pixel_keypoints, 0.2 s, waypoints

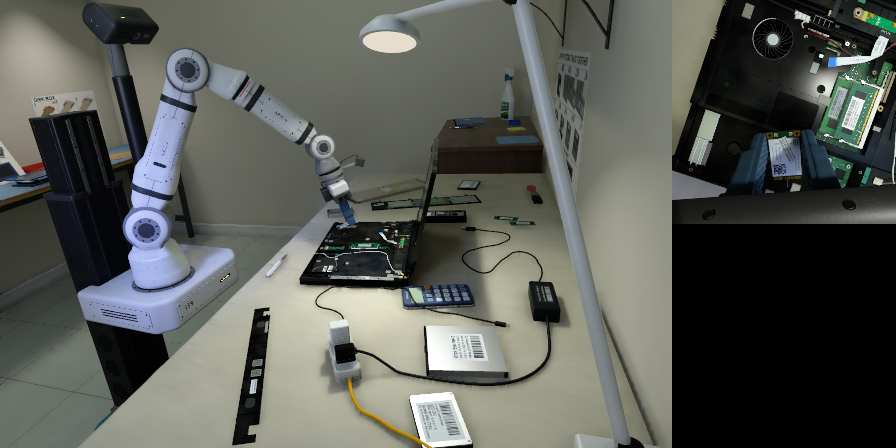R 39 -14 1268, 37 87 33, 20 27 -94, 30. Base. Camera 505, -9 -93 -35

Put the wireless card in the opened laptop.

R486447461506501452503510458 B500500500
